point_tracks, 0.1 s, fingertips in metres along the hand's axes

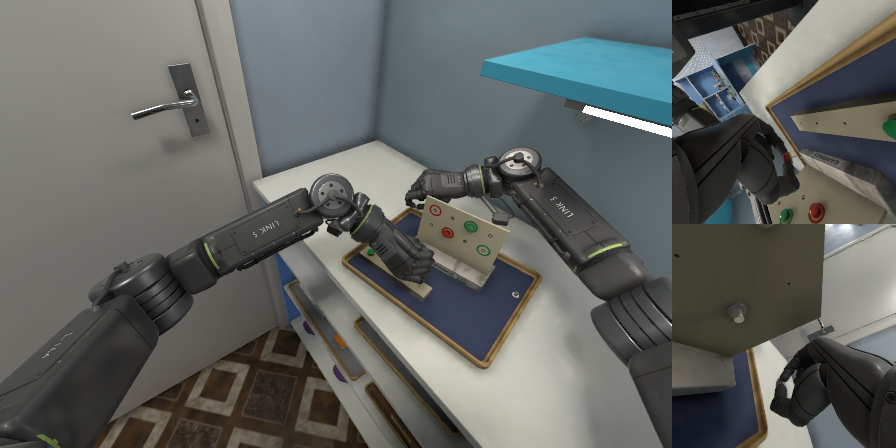R 165 -38 634, -42 38 82, -91 -25 -35, 0, tips 14 28 91, 16 46 92, 6 37 57, -8 34 51, -18 34 46. L 158 61 510, 87 7 49, -20 -85 49, 4, tips 15 -26 90, 16 -48 92, 5 -37 57, -8 -34 51, -18 -34 46. Base. Camera 449, 0 -75 -66
0: (453.8, 177.0, 0.535)
1: (415.8, 206.7, 0.638)
2: (408.0, 204.1, 0.631)
3 thumb: (0.014, 0.028, 0.091)
4 index: (0.016, 0.046, 0.092)
5 middle: (0.006, 0.037, 0.057)
6 ring: (-0.008, 0.034, 0.051)
7 little: (-0.018, 0.034, 0.046)
10: (369.8, 256.9, 0.451)
11: (423.7, 251.7, 0.516)
12: (428.7, 264.4, 0.504)
13 thumb: (0.015, -0.026, 0.090)
14 index: (0.016, -0.048, 0.092)
15 middle: (0.005, -0.037, 0.057)
16 ring: (-0.008, -0.034, 0.051)
17 little: (-0.018, -0.034, 0.046)
base: (0.000, 0.000, 0.000)

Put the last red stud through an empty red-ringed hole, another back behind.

0: (457.8, 172.1, 0.534)
1: (416.7, 206.4, 0.628)
2: (409.2, 202.5, 0.622)
3 thumb: (0.015, 0.032, 0.089)
4 index: (0.017, 0.042, 0.090)
6 ring: (-0.008, 0.035, 0.051)
7 little: (-0.017, 0.033, 0.046)
10: (366.5, 254.9, 0.462)
11: (424.9, 246.4, 0.515)
12: (428.3, 257.8, 0.507)
13 thumb: (0.015, -0.028, 0.089)
14 index: (0.016, -0.045, 0.090)
